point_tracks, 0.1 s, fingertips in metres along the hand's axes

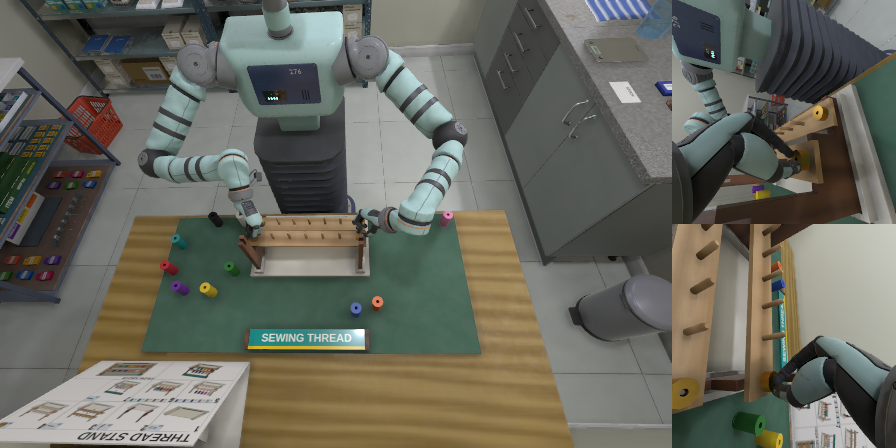R -241 33 874, -26 69 67, 63 65 -42, 0, tips 7 33 103, 15 39 101, 5 37 56. L 70 24 855, -32 64 70, 63 70 -35, 2, tips 13 -28 105, 13 -48 105, 5 -37 62. Base. Camera 913, -5 -48 -88
0: (254.6, 203.6, 0.793)
1: (249.3, 232.1, 0.878)
2: (252.9, 236.7, 0.869)
3 thumb: (0.007, 0.033, 0.103)
4 index: (0.015, 0.039, 0.101)
5 middle: (0.005, 0.037, 0.056)
10: (378.0, 202.5, 0.771)
11: (362.6, 234.4, 0.851)
12: (357.5, 228.9, 0.859)
13 thumb: (0.013, -0.028, 0.105)
14 index: (0.013, -0.048, 0.105)
15 middle: (0.005, -0.037, 0.062)
base: (0.000, 0.000, 0.000)

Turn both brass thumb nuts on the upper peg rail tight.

0: (257.2, 204.7, 0.786)
1: (250.6, 231.3, 0.874)
2: (253.0, 236.6, 0.864)
3 thumb: (0.014, 0.039, 0.101)
4 index: (0.015, 0.042, 0.102)
5 middle: (0.005, 0.037, 0.054)
10: (379.5, 205.7, 0.766)
11: (362.0, 235.5, 0.850)
12: (357.8, 229.0, 0.859)
13 thumb: (0.013, -0.029, 0.105)
14 index: (0.013, -0.051, 0.106)
